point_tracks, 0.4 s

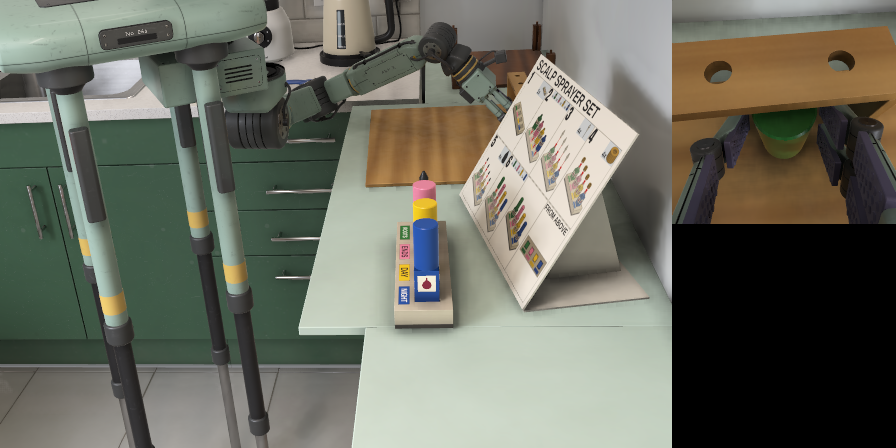R 404 -237 1874, 75 64 17, -18 44 -88, 54. Base. Camera 1585, -7 -89 -44
0: (478.1, 80.4, 1.853)
1: (516.8, 111.1, 1.906)
2: (517.2, 122.1, 1.841)
base: (0.000, 0.000, 0.000)

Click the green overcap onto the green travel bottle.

0: (478.0, 80.6, 1.854)
1: (516.9, 115.1, 1.883)
2: (517.1, 118.2, 1.865)
